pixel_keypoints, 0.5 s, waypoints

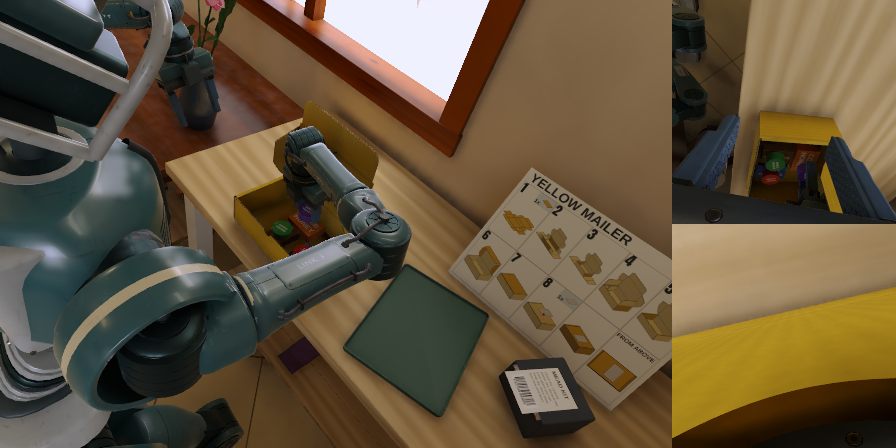R -65 -30 1005, -2 59 81, 66 62 -43, 44. L -295 -240 933, 11 74 66, 75 -50 43, 70. Base. Camera 773, 18 -67 -71

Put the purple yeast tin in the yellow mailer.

R470437513464477510478498515 L344251500 B500500500
